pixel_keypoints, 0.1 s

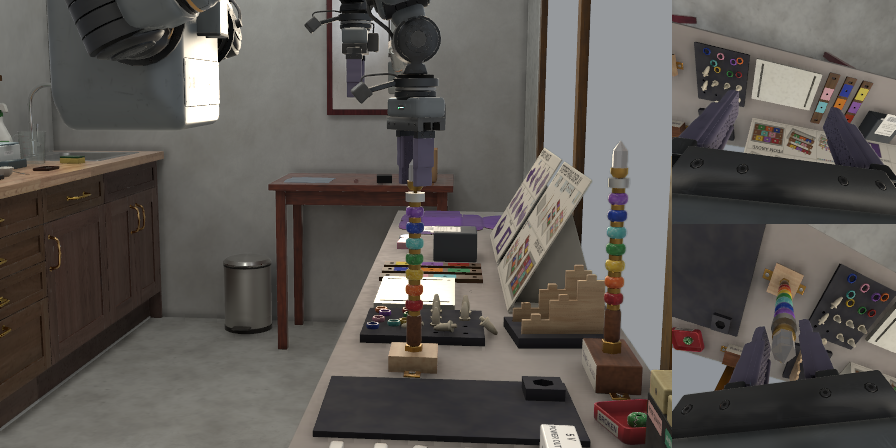R 123 -73 1353, 1 99 15, -43 -13 89, 34. L 40 -268 1762, 0 99 16, 9 -15 98, 94. Base. Camera 1242, 0 -99 -15

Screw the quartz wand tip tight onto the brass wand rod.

R578313500591430505564428495 L519211500 B500500500
